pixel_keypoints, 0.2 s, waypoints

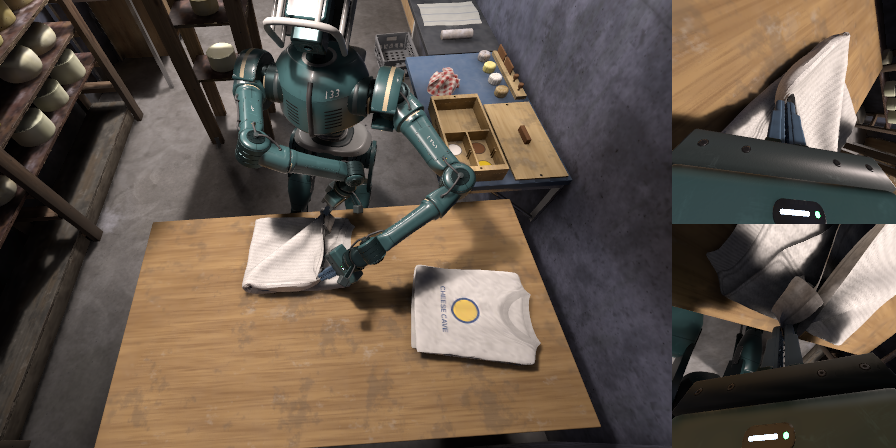R -28 -47 1182, -40 50 77, -59 50 -63, 4. L -38 160 1056, -65 42 63, -58 -81 -6, 2. Base. Camera 1060, -3 -52 -85

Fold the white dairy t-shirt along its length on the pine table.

R510452511498478513493485507 L519558513491575511493581511 B500500500
